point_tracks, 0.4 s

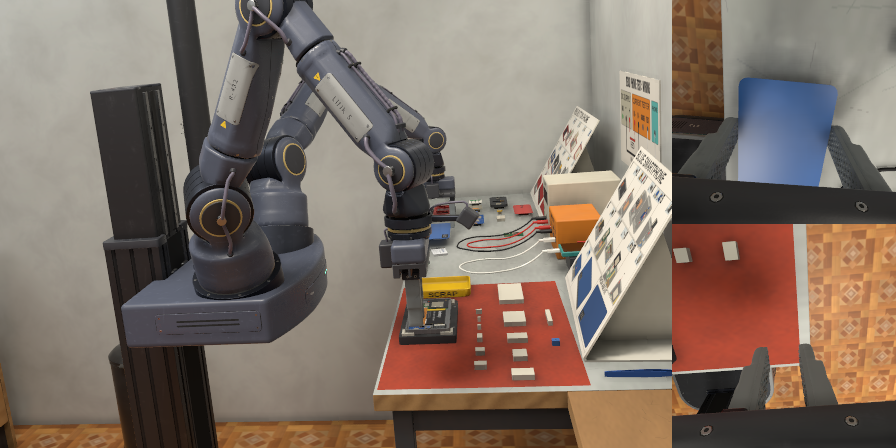R 119 134 1166, 10 97 22, -16 23 -96, 24. L 262 0 2066, 10 97 22, 98 -6 -18, 75. Base. Camera 1286, -10 -97 -22
0: (408.9, 234.8, 1.140)
1: (416.2, 308.0, 1.188)
2: (414.5, 318.2, 1.145)
10: (431.6, 177.9, 2.040)
11: (453.2, 221.8, 2.057)
12: (416.7, 223.9, 2.074)
base: (0.000, 0.000, 0.000)

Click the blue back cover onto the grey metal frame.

0: (408.9, 234.8, 1.140)
1: (416.3, 308.0, 1.188)
2: (414.6, 318.3, 1.145)
10: (431.4, 176.0, 2.039)
11: (452.5, 219.9, 2.056)
12: (417.0, 222.0, 2.073)
